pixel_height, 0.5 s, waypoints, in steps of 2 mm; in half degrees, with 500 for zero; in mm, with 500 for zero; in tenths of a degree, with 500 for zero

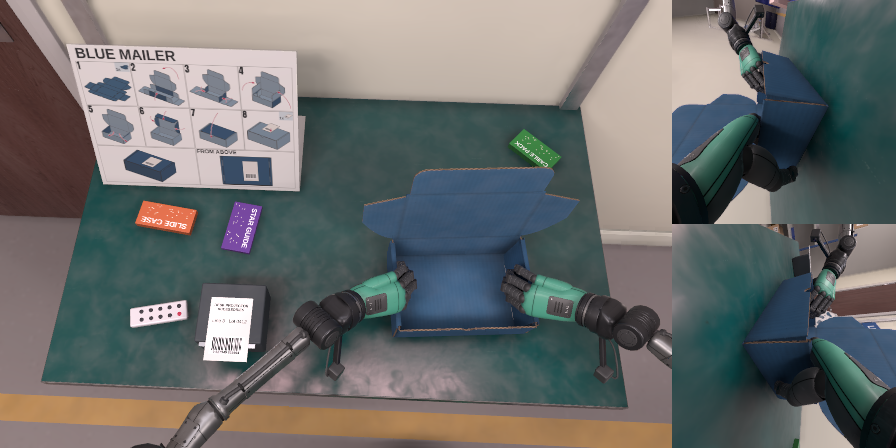R 354 1036 326, -10 75 65, -99 -12 -2, 13, tips 15 39 124, 21 67 125, 4 68 125, -13 67 121, -27 66 110. L 95 1027 330, 12 74 66, -99 13 2, 30, tips 15 -24 125, 21 -69 126, 5 -69 125, -12 -70 122, -28 -72 109. Base. Camera 1848, 0 91 40, 100 0 0

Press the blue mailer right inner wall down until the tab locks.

R522286405501498502487t503526488i500484495m500492498r500495499l500498499 L385282409500500500499t500500499i501500500m499501500r499502499l500503500 B500500500
